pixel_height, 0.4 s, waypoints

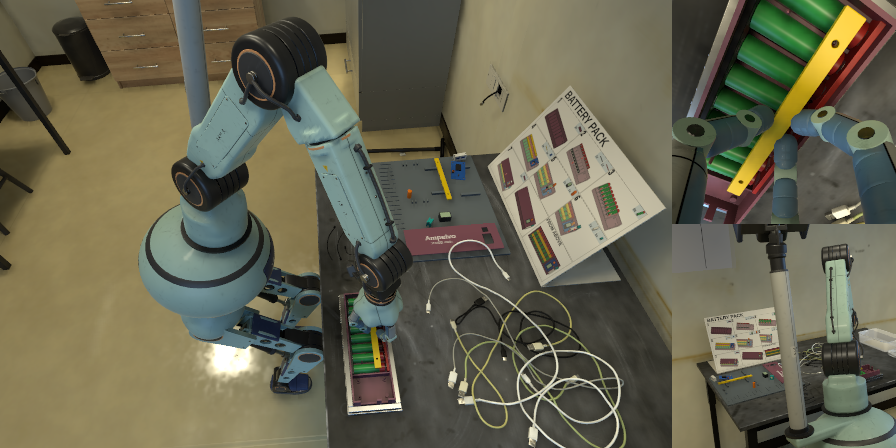R 46 830 397, -3 100 2, 100 2 7, 14, tips 0 -17 147, 11 8 145, -11 8 145. Base. Camera 880, -4 77 64, 100 5 0

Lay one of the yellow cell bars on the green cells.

R375327047500500500486t500507498i497497499m503496498 B500500500
